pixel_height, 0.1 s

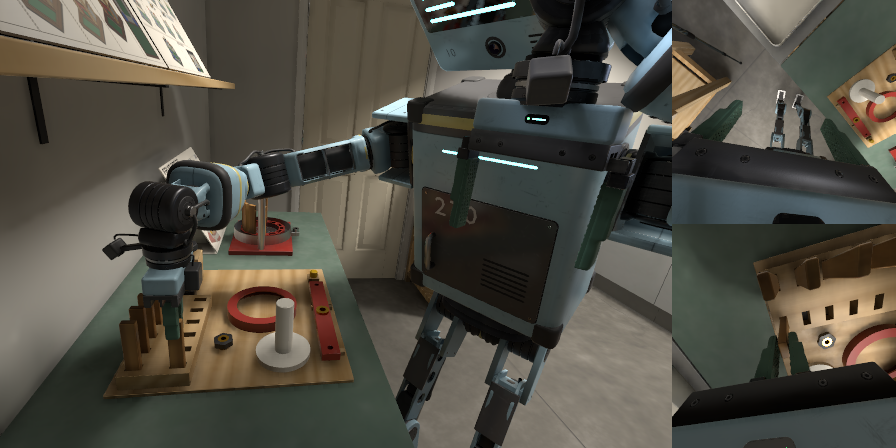R -237 379 494, 0 100 0, -16 0 99, 14. L 186 110 324, 0 100 0, -69 0 72, 110. Base. Camera 494, 3 34 94, 100 -8 0

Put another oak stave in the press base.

R173326115500500500486 L515232384
